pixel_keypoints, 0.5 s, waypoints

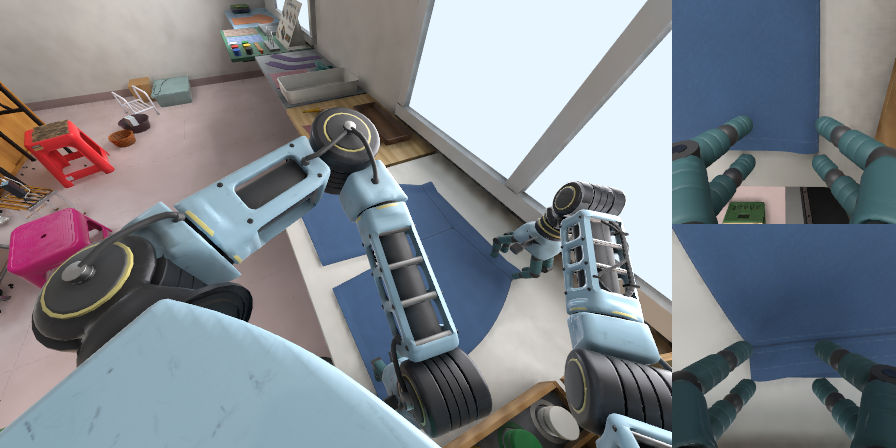R 452 97 579, 0 62 79, -40 -72 57, 49, tips 18 -33 131, 19 32 131, -19 33 131, -19 -33 131. L 112 308 412, 0 61 79, 39 73 -56, 50, tips 19 33 131, 19 -33 131, -19 -33 131, -19 33 131. Base. Head 35 52. Camera 559, 0 -62 -79

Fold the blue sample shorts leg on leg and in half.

R697525541678580532655544537t500500500i500500500m500501500r500500500 L572743570567781553547715555t500500500i500500500m500500500r500500500 B500500500
